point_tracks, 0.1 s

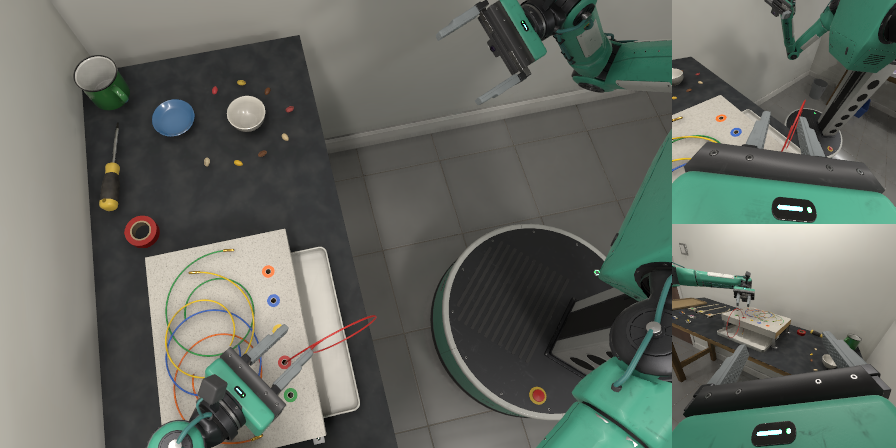R 205 -253 796, -83 55 -11, -54 -84 -7, 110. L -64 180 739, 64 -53 55, 73 65 -23, 40. Camera 1746, 0 -32 -95
0: (522.8, 26.6, 0.809)
1: (484.7, 99.3, 0.800)
2: (442.0, 29.2, 0.791)
10: (230.0, 403.1, 0.672)
11: (306.1, 358.6, 0.732)
12: (277.3, 329.9, 0.745)

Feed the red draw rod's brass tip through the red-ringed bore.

0: (522.9, 26.7, 0.809)
1: (484.7, 99.3, 0.800)
2: (442.2, 29.2, 0.791)
10: (231.4, 414.8, 0.643)
11: (302.5, 359.7, 0.714)
12: (269.0, 335.2, 0.726)
